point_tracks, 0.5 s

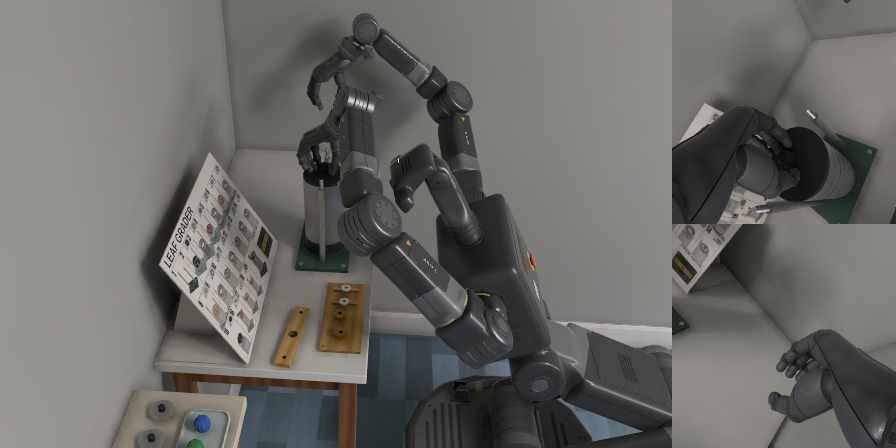R -21 -325 1960, 0 81 59, -98 13 -18, 27, tips 15 26 124, 21 68 126, 4 68 125, -12 68 121, -28 70 109. L -27 -136 1704, 3 81 58, 77 35 -53, 28, tips 15 -25 125, 22 -68 126, 4 -68 125, -12 -68 122, -28 -70 109. Base. Camera 1132, 0 -81 -59
0: (326.8, 60.9, 1.889)
1: (335.8, 101.7, 1.964)
2: (318.6, 103.5, 1.956)
3: (0.015, 0.026, 0.124)
4: (0.021, 0.068, 0.126)
5: (0.004, 0.068, 0.125)
6: (-0.012, 0.068, 0.121)
7: (-0.028, 0.070, 0.109)
10: (321.8, 119.5, 1.635)
11: (331.5, 168.4, 1.692)
12: (315.9, 162.2, 1.717)
13: (0.015, -0.025, 0.125)
14: (0.022, -0.068, 0.126)
15: (0.004, -0.068, 0.125)
16: (-0.012, -0.068, 0.122)
17: (-0.028, -0.070, 0.109)
base: (0.000, 0.000, 0.000)

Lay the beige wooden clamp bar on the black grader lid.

0: (326.8, 60.9, 1.889)
1: (335.9, 101.7, 1.964)
2: (318.6, 103.5, 1.956)
4: (0.021, 0.069, 0.126)
7: (-0.027, 0.071, 0.109)
10: (319.4, 109.1, 1.602)
11: (330.4, 159.8, 1.658)
12: (312.6, 152.7, 1.686)
13: (0.015, -0.020, 0.125)
14: (0.021, -0.073, 0.126)
15: (0.004, -0.073, 0.125)
16: (-0.012, -0.074, 0.122)
17: (-0.028, -0.076, 0.109)
